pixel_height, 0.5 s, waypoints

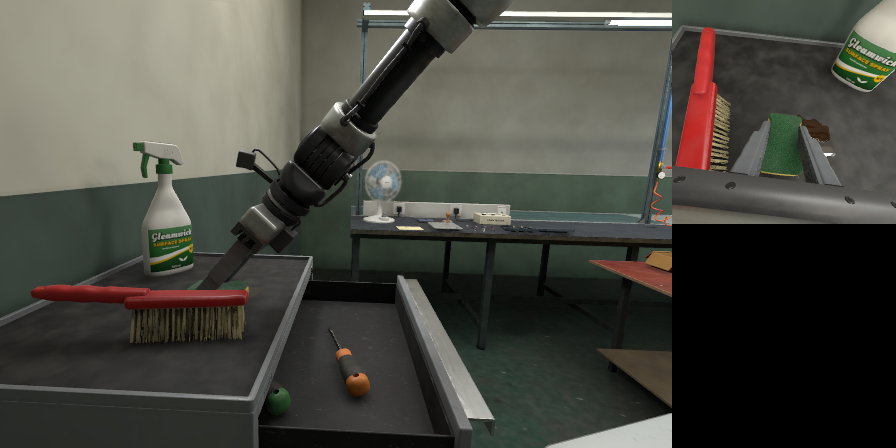R -193 199 543, -65 75 8, 12 0 99, 42. Camera 313, 0 17 99, 100 -2 0

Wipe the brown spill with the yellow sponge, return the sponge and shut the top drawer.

R223271112500501500499
